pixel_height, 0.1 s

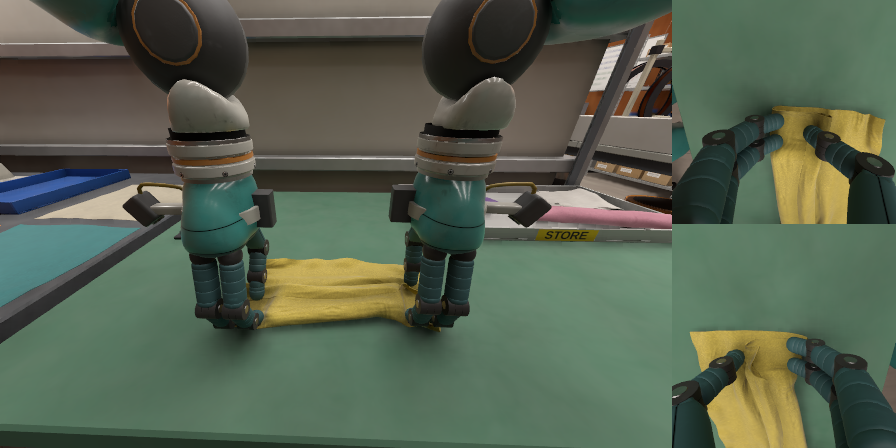R 95 194 201, -1 100 1, -5 1 -100, 42, tips 0 -49 146, 12 11 147, -12 10 147. L -96 196 197, 0 100 1, 5 -1 100, 19, tips 0 28 144, 12 -8 146, -12 -8 146. Base. Head 0 26. Camera 212, 0 43 90, 100 0 0

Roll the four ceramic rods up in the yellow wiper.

R420303016500500500502t500500500i500502501m500501501 L247310010499500500519t500519501i500497501m500498501
